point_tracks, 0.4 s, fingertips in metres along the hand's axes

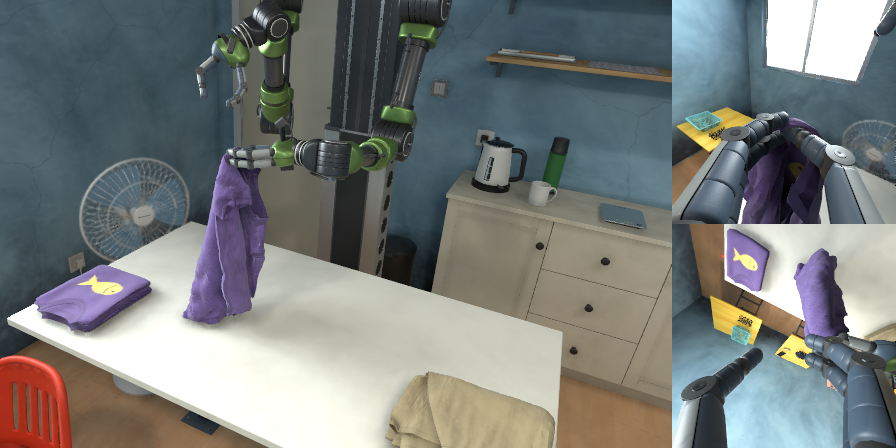R -286 -308 1175, -27 96 -5, 94 28 20, 46, tips 0 -32 145, 12 31 146, -12 31 146. L -233 -157 1119, -100 8 -6, -9 -43 90, 0, tips 0 7 146, 12 -3 148, -12 -4 147. Base. Camera 798, 7 -90 -42
0: (231.0, 49.1, 1.181)
1: (203.5, 91.4, 1.168)
2: (230.2, 100.3, 1.181)
3 thumb: (0.000, -0.032, 0.145)
4 index: (0.012, 0.031, 0.146)
5 middle: (-0.012, 0.031, 0.146)
10: (286.3, 151.5, 1.127)
11: (234.7, 153.7, 1.128)
12: (233.8, 156.3, 1.110)
13 thumb: (0.000, 0.007, 0.146)
14 index: (0.012, -0.003, 0.148)
15 middle: (-0.012, -0.004, 0.147)
base: (0.000, 0.000, 0.000)

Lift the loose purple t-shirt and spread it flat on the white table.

0: (231.0, 49.1, 1.181)
1: (203.4, 91.3, 1.168)
2: (230.2, 100.3, 1.181)
10: (286.3, 151.4, 1.127)
11: (234.7, 153.6, 1.129)
12: (233.8, 156.2, 1.111)
13 thumb: (0.000, -0.021, 0.129)
14 index: (0.012, 0.020, 0.134)
15 middle: (-0.012, 0.016, 0.135)
